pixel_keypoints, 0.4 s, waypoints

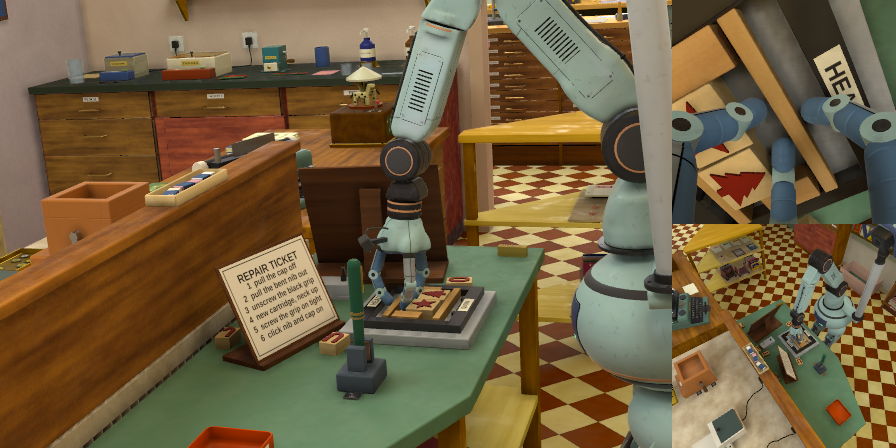R 116 132 1793, -1 97 23, -19 -23 96, 28, tips 0 -22 146, 19 11 147, -19 10 146. Base. Camera 650, -8 -96 -26

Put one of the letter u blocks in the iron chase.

R565500498569608492559591503t500491500i509505500m491506500
